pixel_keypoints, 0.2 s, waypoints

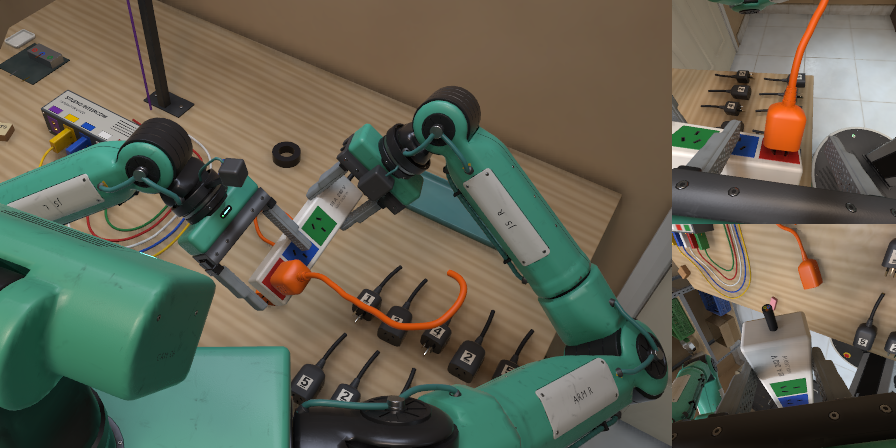R -6 -25 951, -68 49 55, 70 65 28, 54. L -72 60 870, 67 67 32, -54 73 -42, 89. Camera 1731, 4 -65 -76

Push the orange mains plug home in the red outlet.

R557401500478448501510494498 L353465525398612505452503511
